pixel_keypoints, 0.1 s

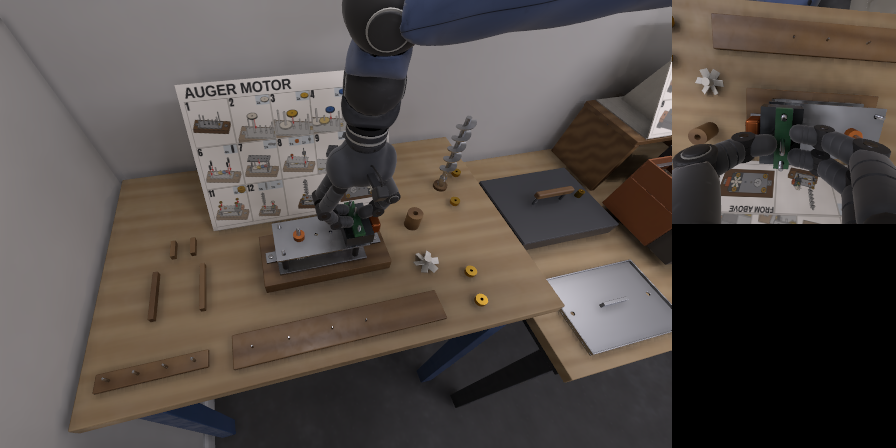R 33 -13 596, -5 61 79, -97 16 -19, 13, tips 0 -20 159, 15 15 159, -15 15 160. Base. Camera 588, 4 -60 -80

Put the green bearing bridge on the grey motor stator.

R524421506521490503511492507t500502499i500498499m500498499 B500500500
